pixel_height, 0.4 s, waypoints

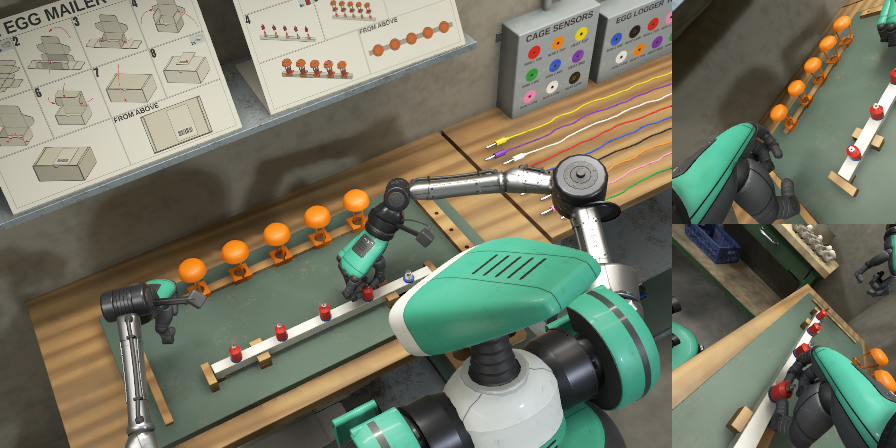R -49 1243 1022, 0 100 0, -80 0 -60, 7, tips 17 31 107, 18 62 109, 7 44 64, -10 41 57, -22 41 52. L -391 1125 876, 0 100 0, 3 0 -100, 17, tips 17 -25 106, 17 -70 108, 6 -44 74, -10 -40 66, -21 -39 59. Base. Camera 1306, -6 71 70, 100 9 0

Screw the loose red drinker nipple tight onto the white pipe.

R365293063499586501493t504525483i507473480m500501499r500501499l500500500 L172324181500500500501t500500500i500500500m500500500r500500499l500500500 B500499500
